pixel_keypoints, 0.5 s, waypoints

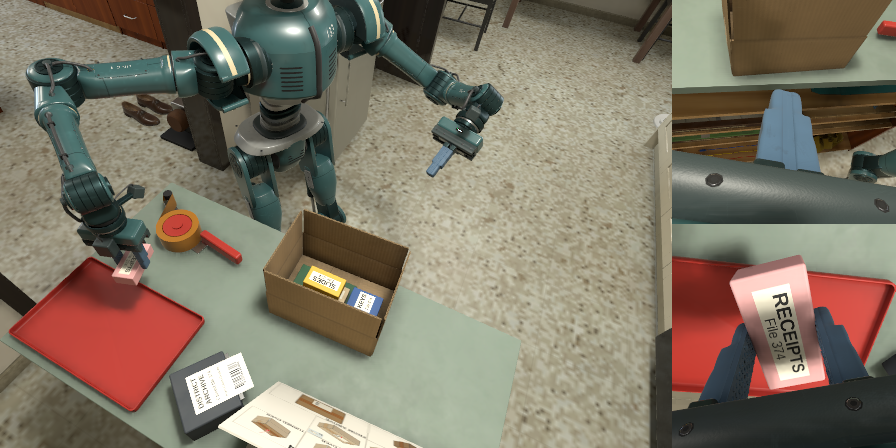R -433 78 841, -4 63 78, 99 12 -4, 44. L 228 -126 938, -61 80 2, -73 -56 39, 0. Base. Camera 893, 6 -62 -79

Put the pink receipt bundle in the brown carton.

R343462479345525471371513493 L625359500590415502599424499 B500500500
